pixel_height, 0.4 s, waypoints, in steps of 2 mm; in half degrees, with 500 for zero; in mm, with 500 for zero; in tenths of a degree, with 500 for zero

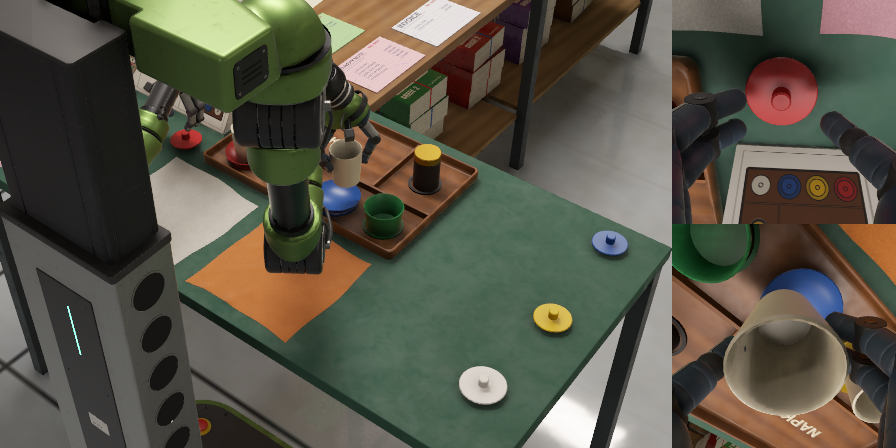R 12 1261 1569, 1 100 0, -98 1 -17, 53, tips 0 -35 145, 12 35 147, -12 35 147. L -343 1315 1787, 1 100 -1, -76 1 65, 50, tips 0 34 146, 12 -33 147, -12 -33 147. Base. Camera 2168, 0 67 74, 100 1 0

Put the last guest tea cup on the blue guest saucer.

R336170432500497501485t500511498i500490499m500492499 L180115426500500500499t500500500i500501500m500501500 B500500500
